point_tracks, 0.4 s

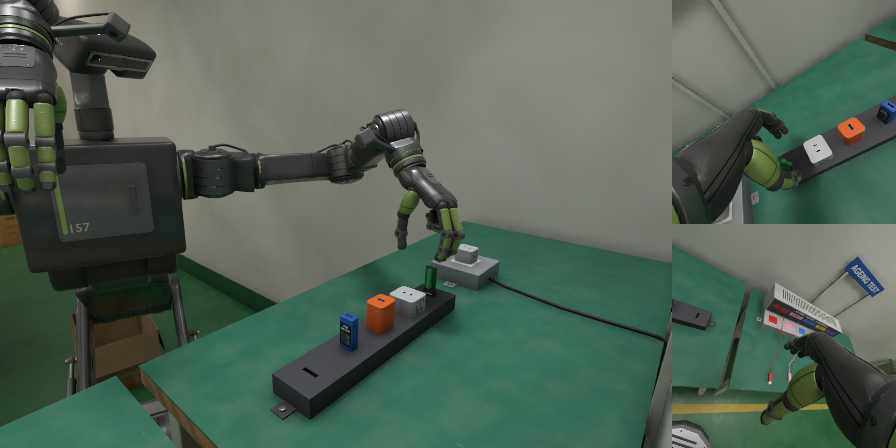R -324 -60 450, -1 96 28, 44 26 -86, 96, tips 15 -12 123, 21 106 124, 4 106 125, -13 107 122, -28 104 102. L 146 40 675, -12 98 16, -73 -20 65, 60, tips 15 -9 124, 23 -84 125, 6 -84 126, -10 -40 66, -21 -39 60. Base. Camera 358, 1 -96 -28
0: (27.0, 56.0, 0.416)
1: (57.2, 163.6, 0.500)
2: (39.1, 178.6, 0.400)
3: (0.015, -0.012, 0.123)
4: (0.021, 0.106, 0.124)
5: (0.004, 0.106, 0.125)
6: (-0.013, 0.107, 0.122)
7: (-0.028, 0.104, 0.102)
10: (432.3, 176.4, 0.656)
11: (400.9, 241.4, 0.702)
12: (442.3, 252.6, 0.649)
13: (0.015, -0.009, 0.124)
14: (0.023, -0.084, 0.125)
15: (0.006, -0.084, 0.126)
16: (-0.010, -0.040, 0.066)
17: (-0.021, -0.039, 0.060)
base: (0.000, 0.000, 0.000)

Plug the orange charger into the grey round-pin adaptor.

0: (26.6, 56.3, 0.415)
1: (57.1, 164.0, 0.499)
2: (38.8, 179.1, 0.399)
10: (398.9, 188.8, 0.580)
11: (373.7, 258.6, 0.640)
12: (416.9, 272.6, 0.587)
14: (0.023, -0.085, 0.126)
15: (0.007, -0.085, 0.126)
17: (-0.021, -0.039, 0.059)
